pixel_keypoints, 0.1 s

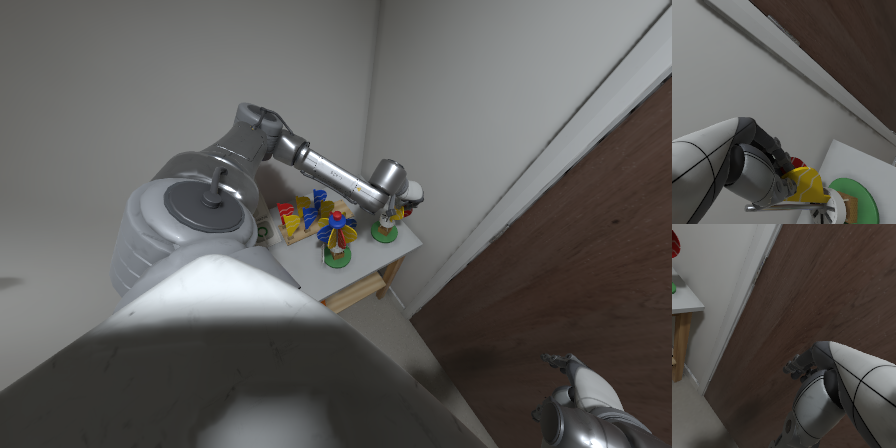R 437 340 472, 0 59 81, 69 -59 43, 104, tips 9 -10 133, 25 112 135, 7 113 135, -11 113 131. L 230 -63 785, -7 27 96, -99 10 -10, 3, tips 17 -42 134, 25 -63 135, 6 -60 134, -11 -43 71. Base. Head 43 54. Camera 1603, 0 -59 -81

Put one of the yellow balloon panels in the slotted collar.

R758738499 L582440452562465456571463460t498510500i500494500m500492501r500500499 B500500500
